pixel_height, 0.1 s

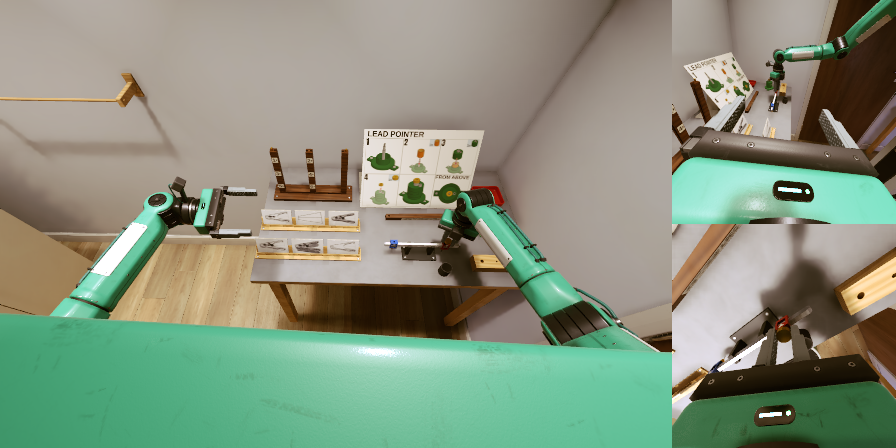R 376 814 456, 0 100 -1, 89 0 -46, 20. L -220 582 409, 100 7 3, 3 6 -100, 110. Base. Camera 911, 0 84 54, 100 0 0

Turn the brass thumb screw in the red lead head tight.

R447240096500554499480 L249211329500500500500 B500500500
